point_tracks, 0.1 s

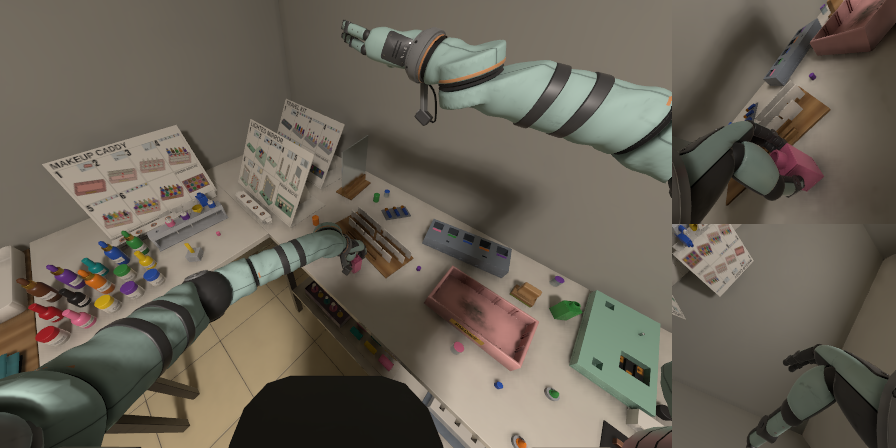R 66 -329 403, -10 -73 68, -96 -12 -27, 81, tips 13 -10 103, 20 89 104, 5 90 105. L 62 121 738, 0 67 74, -77 48 -43, 27, tips 13 -20 104, 20 -59 105, 6 -59 105. Base. Head 0 45. Camera 672, 0 -68 -74
0: (388.9, 54.7, 0.322)
1: (396.1, 49.4, 0.417)
2: (345.1, 30.3, 0.390)
3: (0.013, -0.010, 0.103)
4: (0.020, 0.089, 0.104)
5: (0.005, 0.090, 0.105)
10: (356.4, 236.7, 0.649)
11: (348.6, 263.6, 0.728)
12: (358.9, 255.8, 0.748)
13: (0.013, -0.020, 0.104)
14: (0.020, -0.059, 0.105)
15: (0.006, -0.059, 0.105)
base: (0.000, 0.000, 0.000)
head: (0.001, 0.786)

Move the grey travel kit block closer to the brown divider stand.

0: (416.7, 67.4, 0.367)
1: (416.9, 104.6, 0.489)
2: (386.2, 67.4, 0.472)
10: (356.5, 236.8, 0.649)
11: (350.2, 262.4, 0.731)
12: (357.4, 257.1, 0.745)
13: (0.015, -0.033, 0.101)
14: (0.019, -0.051, 0.103)
15: (0.005, -0.053, 0.103)
